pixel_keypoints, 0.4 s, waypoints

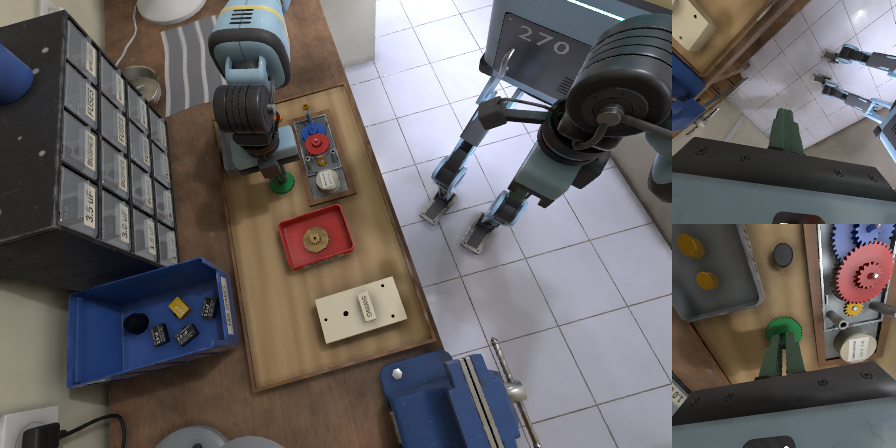R -118 -97 693, 9 35 93, 96 -27 1, 7. L 259 -46 470, 9 35 93, 58 -78 23, 0. Base. Camera 1532, -9 -34 -93

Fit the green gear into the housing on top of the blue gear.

R424374484436427487446423486 L729375501687439502678459500 B500500500
